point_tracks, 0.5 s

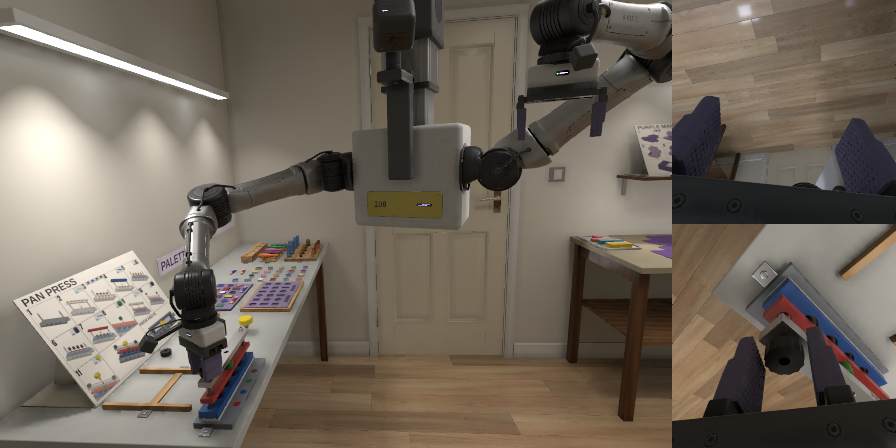R -269 298 771, 5 98 19, -77 -8 63, 37. L 364 -153 613, 5 98 19, -90 -4 44, 94. Base. Camera 1333, -5 -98 -19
0: (198.2, 313.0, 0.748)
1: (213.0, 371.8, 0.753)
2: (197.8, 362.9, 0.789)
10: (561.3, 52.5, 0.590)
11: (517.9, 132.6, 0.638)
12: (598.3, 127.8, 0.588)
base: (0.000, 0.000, 0.000)

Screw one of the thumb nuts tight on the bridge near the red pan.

0: (198.2, 313.4, 0.747)
1: (219.4, 363.7, 0.782)
2: (190.6, 371.3, 0.759)
10: (561.3, 52.6, 0.590)
11: (517.8, 132.7, 0.638)
12: (598.2, 128.0, 0.588)
